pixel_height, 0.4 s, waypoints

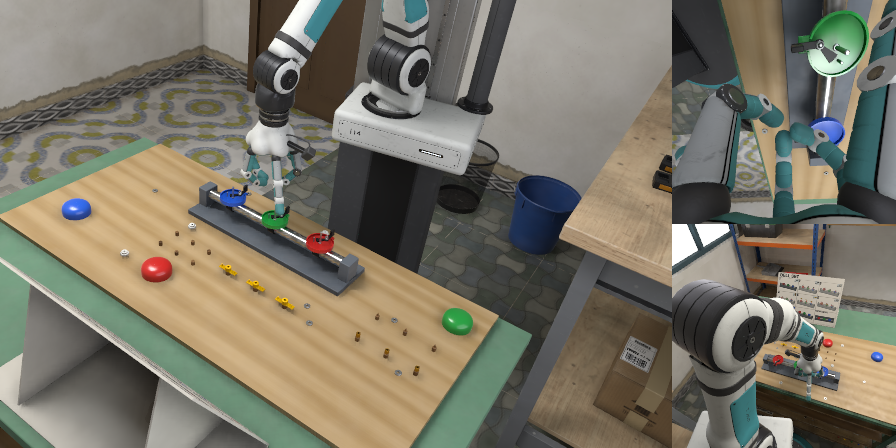R -59 706 1099, 0 100 0, -100 0 4, 12, tips 0 -14 133, 110 -35 132, 8 11 132, -9 11 133, -110 -36 132. Base. Camera 812, 7 58 81, 99 -12 0

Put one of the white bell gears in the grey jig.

R314199095500421499501t500499500i504499496m500500500r500500500l497499497 B500500500
